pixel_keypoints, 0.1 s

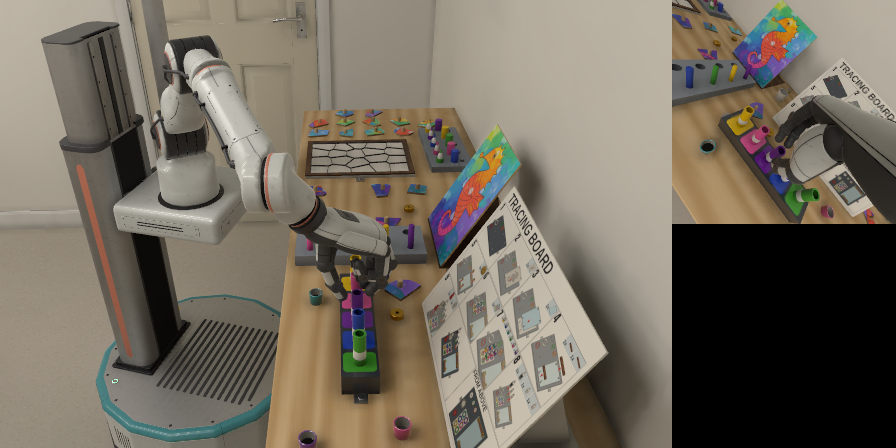R 33 113 1072, 6 85 53, 92 -26 30, 29, tips 21 41 177, 34 92 178, 9 92 178, -14 58 91, -31 56 83. Base. Camera 766, -2 -86 -52

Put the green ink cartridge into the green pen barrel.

R514487498504579498532566499t500500500i500500500m500500500r500499502l501500502 B500500500
